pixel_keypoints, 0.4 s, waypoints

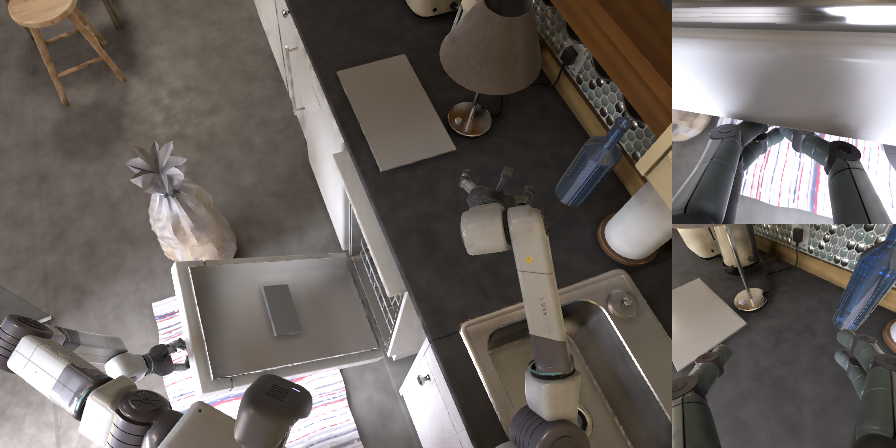R 337 -82 1079, 35 -40 85, 91 36 -21, 108, tips 0 -63 145, 12 62 147, -12 62 147. L -451 398 1607, 56 -2 83, 45 84 -28, 0, tips 0 4 143, 12 -6 146, -12 -7 146. Camera 1991, -2 -46 -89

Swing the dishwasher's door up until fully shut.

R653472500627424501689457500t500500500i500500500m500500500 L333683458368674460364664460t500482489i500515492m500516492
